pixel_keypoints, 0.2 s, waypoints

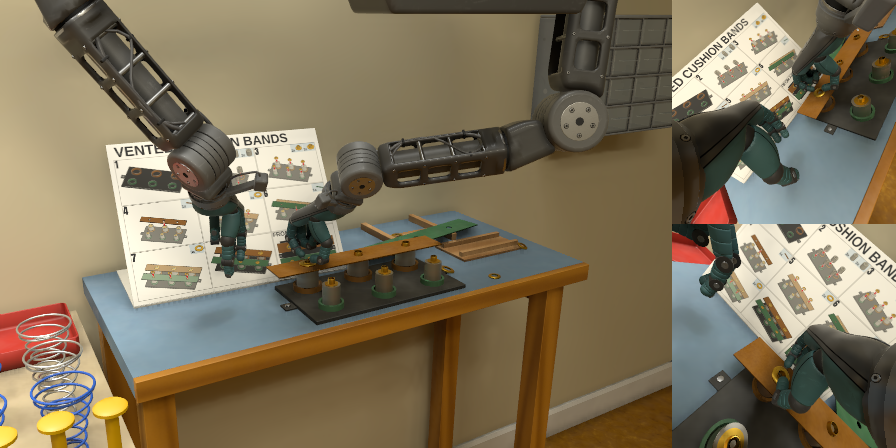R -51 70 1208, -3 94 35, -71 -26 66, 8, tips 18 30 106, 18 62 107, 6 43 74, -10 40 66. L -170 60 1073, 1 95 31, 0 31 -95, 51, tips 15 -14 125, 24 -80 125, 7 -80 125, -10 -40 66. Base. Camera 500, 0 -95 -31

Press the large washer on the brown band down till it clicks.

R472469502476563503467558500t500504499i500496499m500500497r500500497 L392448500393564502399543498t500501500i500500500m500500500r500500499 B500500500
